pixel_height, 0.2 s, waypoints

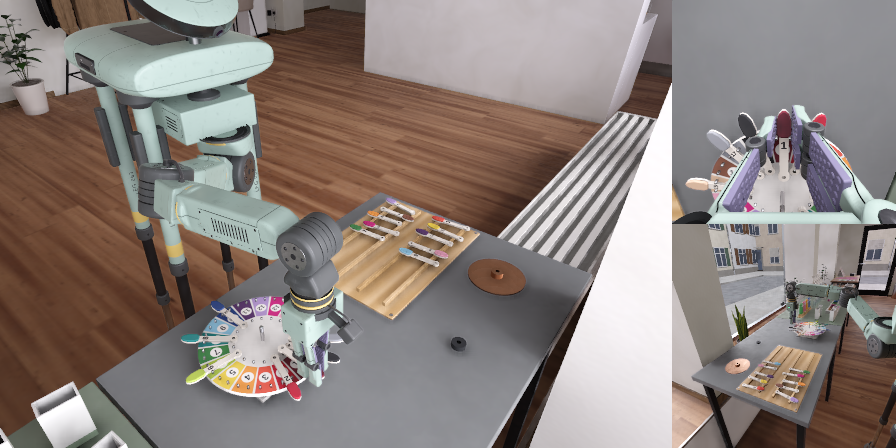R -37 616 510, 0 100 0, -64 0 -77, 17. Base. Camera 690, 0 55 83, 100 1 0

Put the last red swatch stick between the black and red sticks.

R315366069500500500495 B500500500
